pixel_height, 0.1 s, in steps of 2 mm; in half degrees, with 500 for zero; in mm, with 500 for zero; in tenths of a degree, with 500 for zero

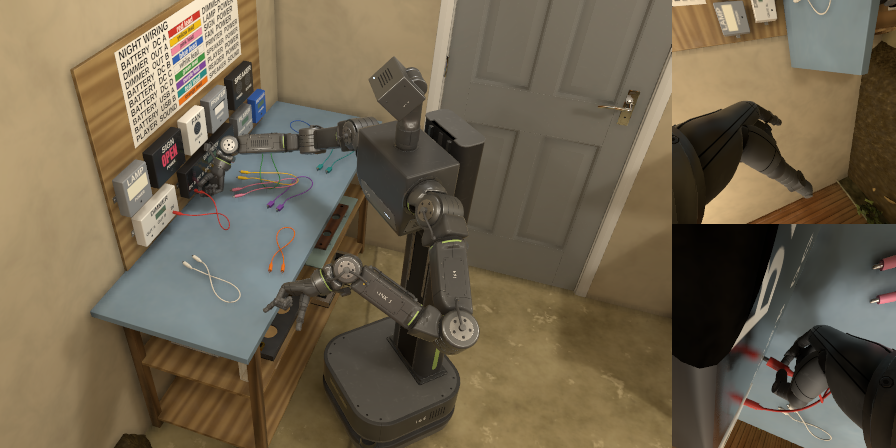R -446 1279 1698, -61 16 -77, 11 99 12, 0, tips 14 29 90, 15 47 92, 5 38 53, -9 35 47, -18 35 43. L -100 1110 979, -45 57 -68, 83 0 -56, 61, tips 13 11 103, 13 -89 104, 5 -37 62, -9 -33 56, -18 -33 51. Base. Camera 2120, 2 64 77, 100 -3 0

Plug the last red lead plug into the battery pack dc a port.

R196192420501500500499t504522485i506478482r500500500l500500500 L281317505500500500500t500500500i500500500m500500501r500500500l501500501 B500500500
